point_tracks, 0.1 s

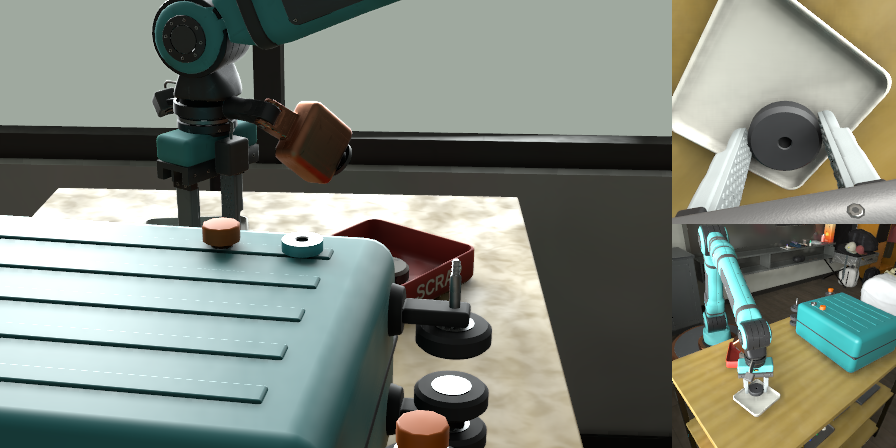R -137 10 1237, 0 94 35, 61 -28 74, 52. Camera 463, 0 -94 -35
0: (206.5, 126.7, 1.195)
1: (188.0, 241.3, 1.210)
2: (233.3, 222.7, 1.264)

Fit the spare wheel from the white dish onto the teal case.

0: (206.3, 105.2, 1.185)
1: (190.9, 219.8, 1.203)
2: (230.3, 204.3, 1.250)
